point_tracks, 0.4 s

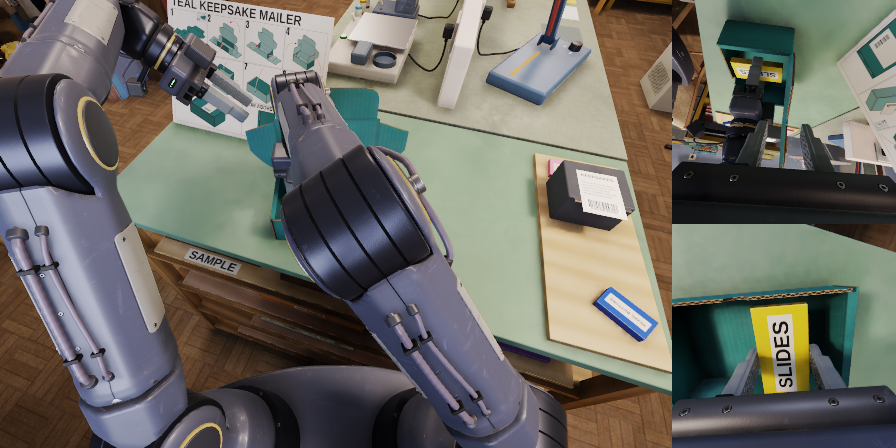R -56 -60 669, 0 58 82, -100 1 0, 55. L -164 -206 572, 71 42 57, -1 -80 60, 37. Base. Head 0 54. Camera 577, 0 -58 -81
0: (302.8, 149.1, 0.571)
1: (325.8, 193.6, 0.669)
2: (289.4, 194.0, 0.669)
10: (173.6, 56.7, 0.504)
11: (243.9, 96.1, 0.590)
12: (238.5, 115.0, 0.555)
base: (0.000, 0.000, 0.000)
head: (0.000, 0.950)

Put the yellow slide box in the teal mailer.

0: (305.1, 169.2, 0.613)
1: (325.8, 208.3, 0.711)
2: (292.5, 208.6, 0.710)
10: (173.9, 56.6, 0.505)
11: (244.1, 96.1, 0.590)
12: (238.7, 114.9, 0.555)
